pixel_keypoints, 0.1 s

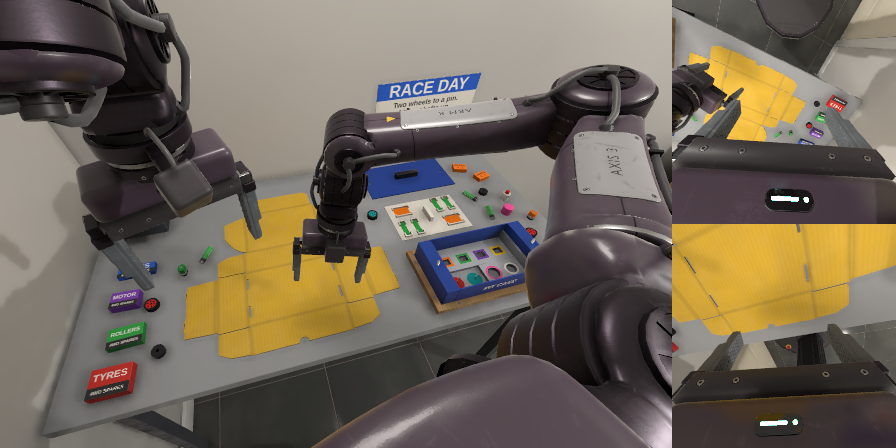R -16 100 609, -12 78 61, 99 6 13, 110. L -146 28 336, 0 68 73, -82 42 -39, 110. Base. Head -35 47. Camera 656, 0 -68 -74

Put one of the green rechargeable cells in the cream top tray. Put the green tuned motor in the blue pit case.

R494502491459574495522562511 L319400499303580500421500500
